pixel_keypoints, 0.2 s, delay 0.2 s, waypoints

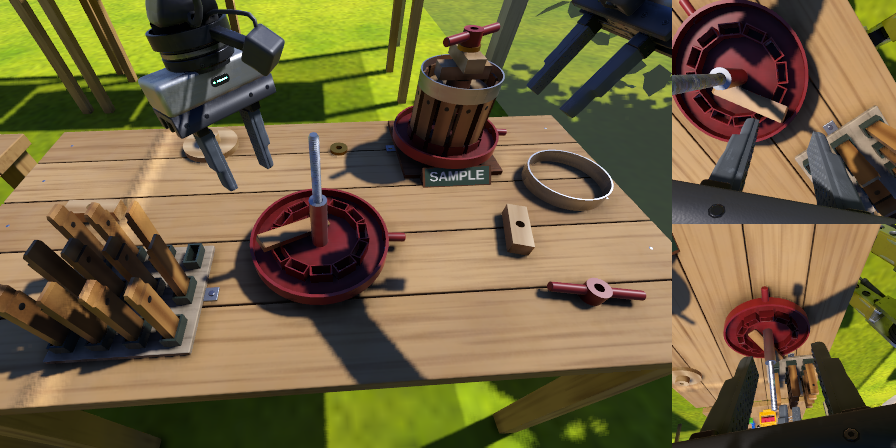R 254 -151 367, -50 67 54, 28 72 -63, 46. L -107 -67 380, 15 70 69, -70 57 -43, 42. Base. Head -3 49. Camera 467, 0 -65 -76

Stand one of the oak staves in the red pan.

R829140499 L360297547396461537426412548 B499500500 E499500
